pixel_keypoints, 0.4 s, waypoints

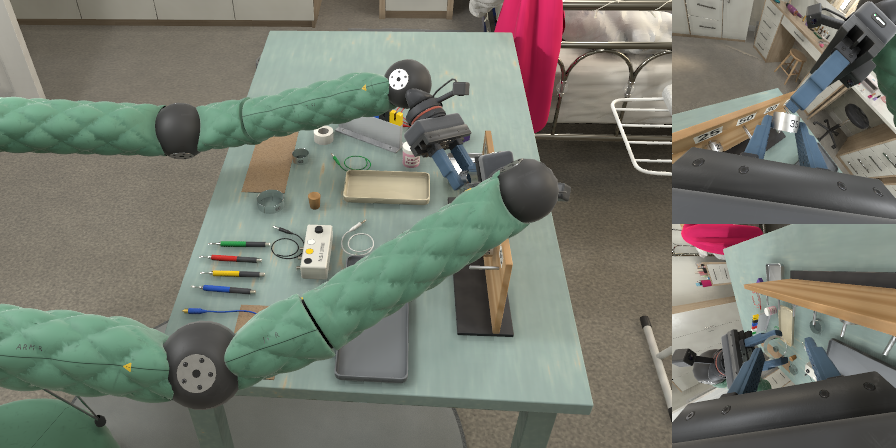R 242 -61 1147, -9 -7 99, 18 98 9, 57. L 224 -77 1187, 45 85 -26, -77 23 -59, 34. Base. Camera 978, -4 -74 -67

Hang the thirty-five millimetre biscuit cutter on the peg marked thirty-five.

R673448466644411469651480470 L581339542611425583619410583 B500500500
